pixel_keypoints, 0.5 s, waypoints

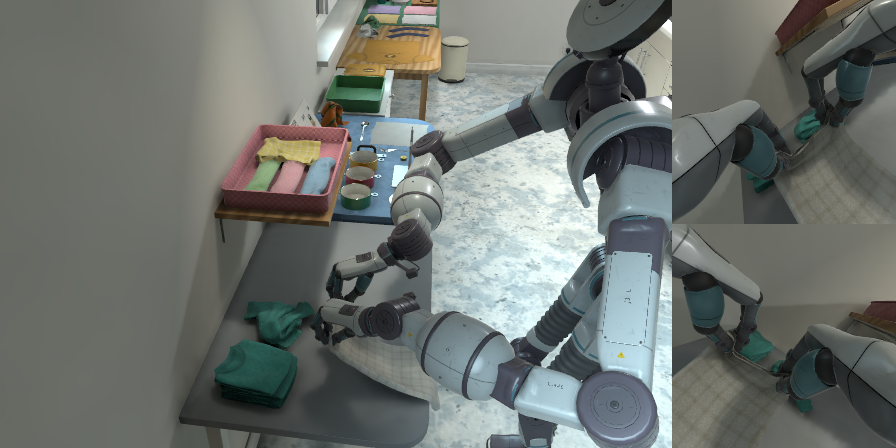R 13 207 1496, -31 84 44, -95 -25 -18, 0, tips 23 51 154, 31 66 156, 7 62 154. L -8 275 1399, -22 66 72, 85 49 -19, 0, tips 17 -53 151, 27 -68 155, 5 -67 154. Base. Camera 1892, -1 -83 -56

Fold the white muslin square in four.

R514560502503617502496614502t503534485i497475489m500490495 L501624501493668501486662501t508474489i502522490m501508496 B500500500
